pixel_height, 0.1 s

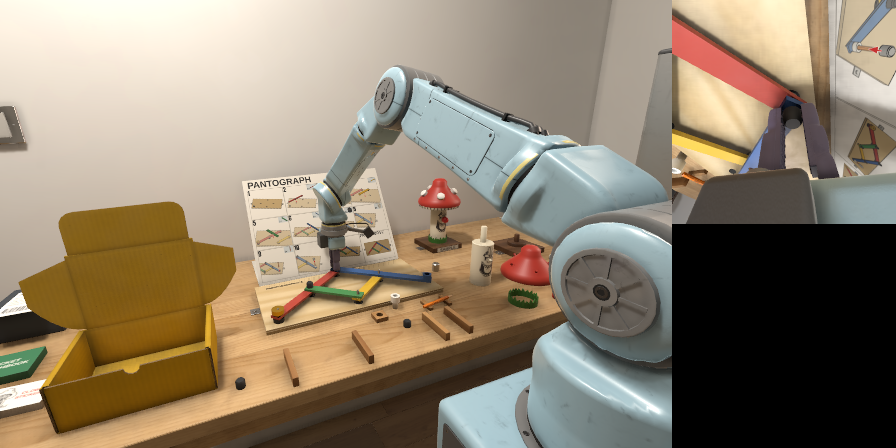R -18 356 810, 0 100 0, -32 0 95, 15. Base. Camera 403, -1 29 96, 100 5 0

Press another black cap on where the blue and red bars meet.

R335264045500500500514
